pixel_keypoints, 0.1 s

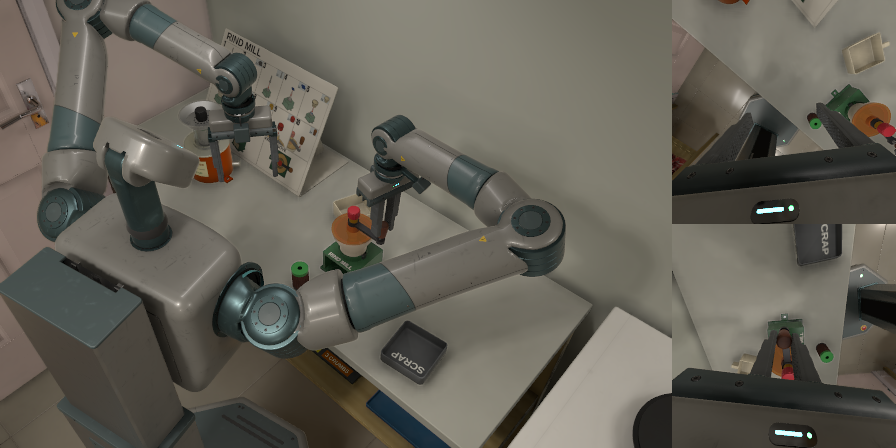R 104 6 1384, -3 67 75, -83 40 -39, 25. L -201 -118 1422, 0 69 73, 99 -11 10, 111. Base. Camera 1217, 0 -69 -72

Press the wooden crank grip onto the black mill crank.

R549452507548506503541511510 L406360500 B500500500
